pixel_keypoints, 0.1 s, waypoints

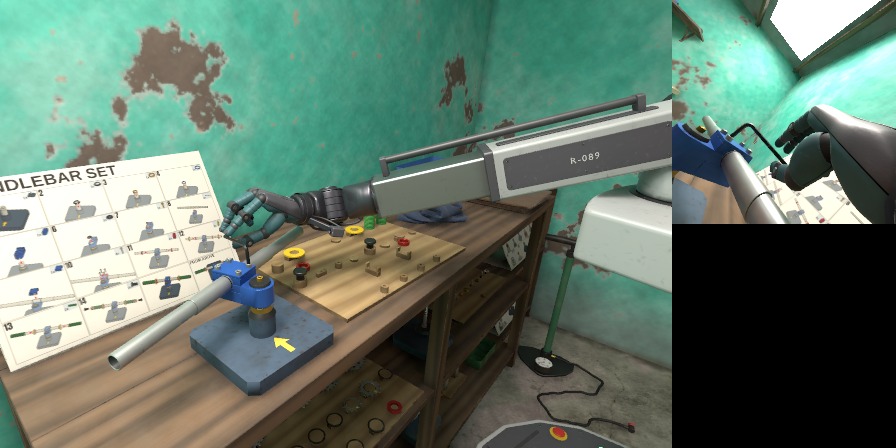R -179 19 694, -70 64 -32, -34 -69 -64, 20, tips 15 30 122, 24 65 123, 6 65 123, -8 31 76, -18 32 68. Base. Camera 433, 2 -93 -36

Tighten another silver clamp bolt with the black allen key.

R455443507412517509399491505t500500500i500501500m500500500r500500501l500501501 B500500500
